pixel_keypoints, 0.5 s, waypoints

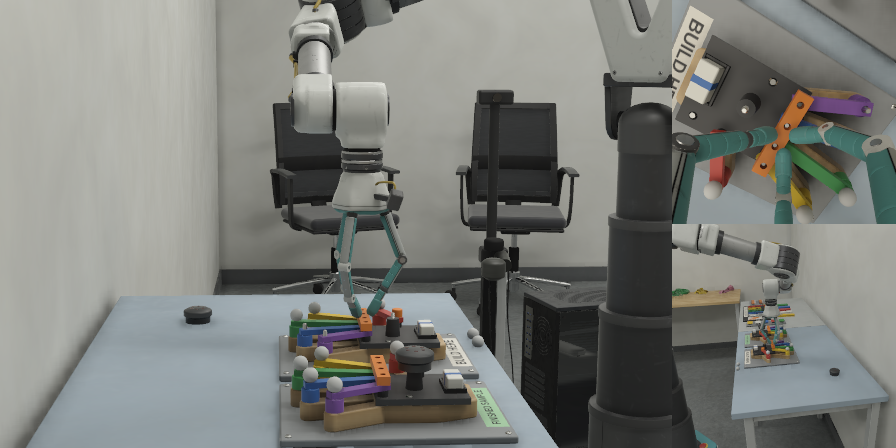R 37 124 1585, 0 99 16, -100 1 -6, 13, tips 0 -14 199, 10 6 199, -11 6 199. Base. Camera 458, 0 -99 -16

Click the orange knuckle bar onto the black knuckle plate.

R526527503537646504512646504t500500500i504502502m498502502 B500500500
